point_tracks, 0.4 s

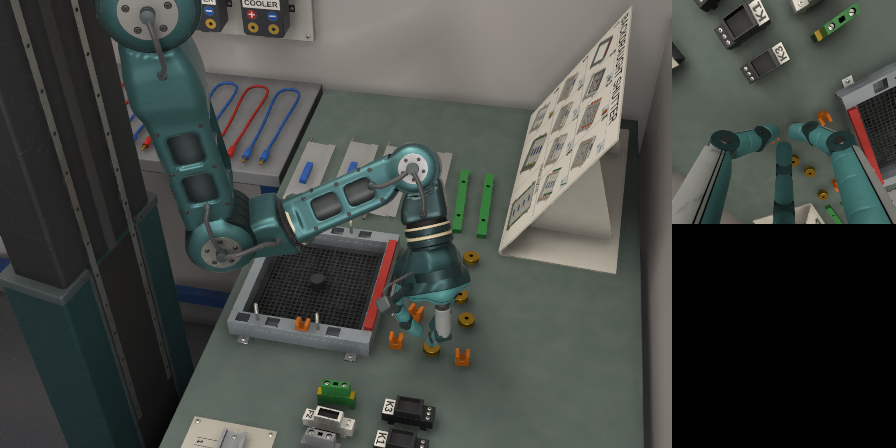R 129 146 1217, 3 75 66, -28 -63 72, 12, tips 0 -14 152, 13 7 153, -13 7 152. Base. Camera 1022, -4 -75 -66
0: (431.0, 266.6, 1.137)
1: (431.9, 336.8, 1.205)
2: (423.6, 320.2, 1.228)
3: (0.000, -0.014, 0.152)
4: (0.013, 0.007, 0.153)
5: (-0.013, 0.007, 0.152)
base: (0.000, 0.000, 0.000)

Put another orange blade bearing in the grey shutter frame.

0: (429.4, 265.4, 1.138)
1: (430.6, 335.7, 1.205)
2: (422.3, 319.2, 1.229)
base: (0.052, 0.003, 0.120)
